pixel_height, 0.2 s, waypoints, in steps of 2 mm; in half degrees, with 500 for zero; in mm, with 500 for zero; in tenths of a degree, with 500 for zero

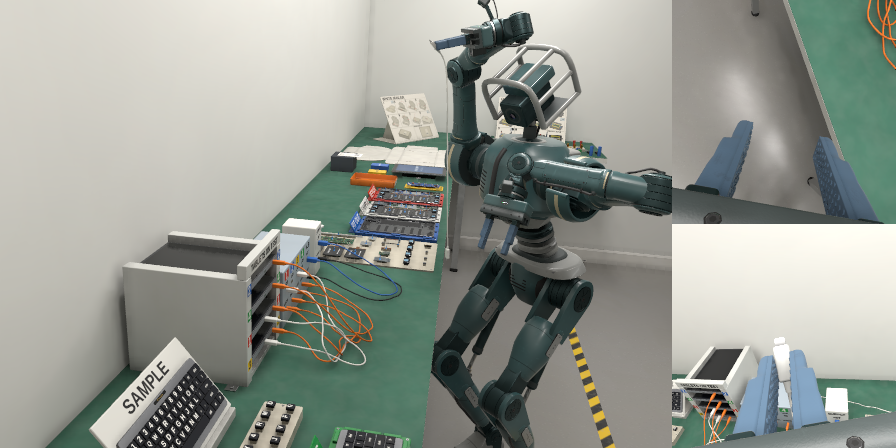R 266 62 1661, -97 24 -8, -9 -1 100, 11. L 399 516 1427, -32 87 -38, -75 0 66, 50. Base. Camera 1544, 1 31 95, 100 -4 0

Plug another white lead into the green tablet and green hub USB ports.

R439044741500500500489 B506518490
